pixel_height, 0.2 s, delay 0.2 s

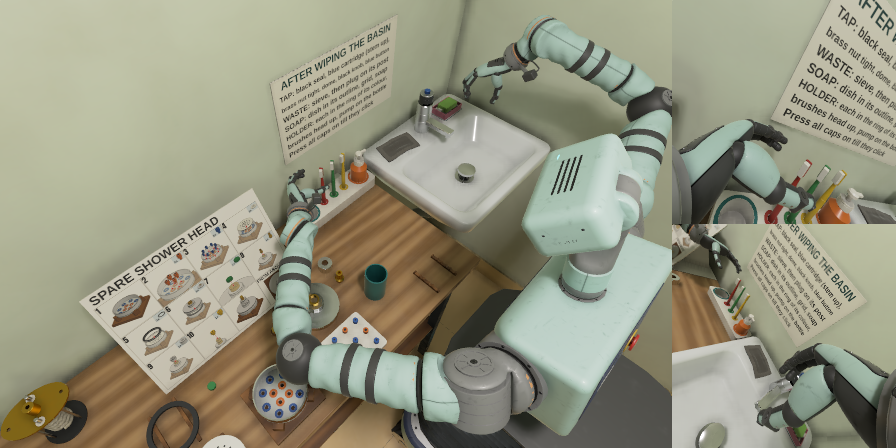R 355 656 900, 0 100 0, -89 0 45, 52, tips 12 7 105, 17 71 106, 3 71 105. L -87 779 729, 56 27 78, 81 2 -59, 69, tips 13 1 105, 20 -81 106, 6 -80 106. Base. Camera 968, -3 80 60, 100 4 0

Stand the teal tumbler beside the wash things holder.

R479096313500500500501t501500500i500500500m500500500 L325190229497518517512t500507499i500494499m500493499 B500500500
